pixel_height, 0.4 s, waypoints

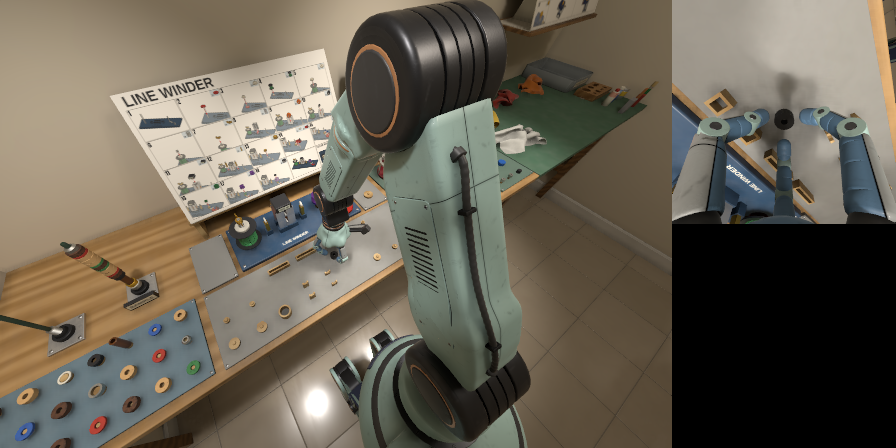R -6 647 373, 0 100 -1, -47 0 -89, 40, tips 0 -28 147, 25 14 146, -24 14 146. Base. Camera 669, 0 80 60, 100 0 0

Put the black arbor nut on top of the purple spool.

R333253008500500500488t500508500i495498500m505497500
